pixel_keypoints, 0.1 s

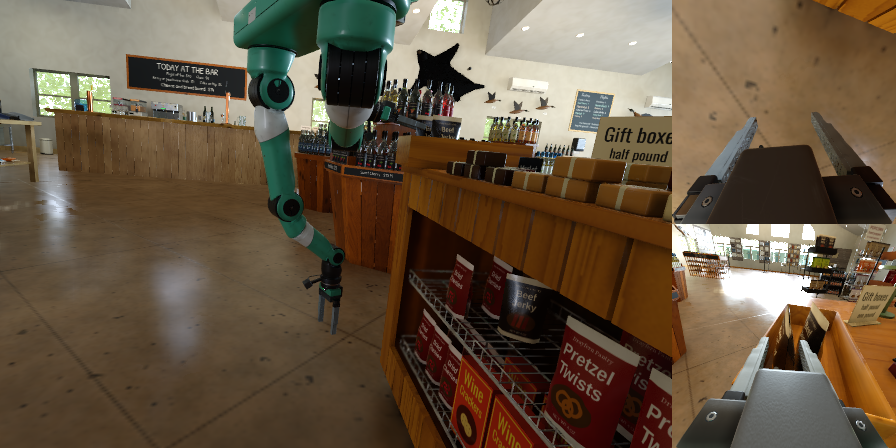R 264 -315 1170, 94 23 27, 21 23 -95, 44. L -31 335 1215, -9 97 22, 49 23 -84, 80. Base. Camera 896, 9 -97 -22

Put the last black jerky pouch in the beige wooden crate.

R532327477562347483572345473 L493598500 B500500500
